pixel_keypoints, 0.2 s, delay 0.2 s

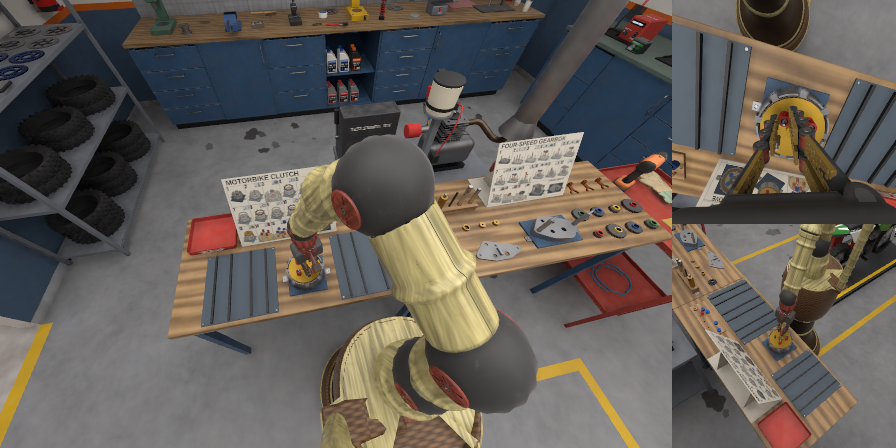R -92 160 886, 0 56 83, -88 40 -27, 16. Base. Camera 926, 0 -56 -83

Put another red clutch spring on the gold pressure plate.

R471542500480560502468568497 B500500500
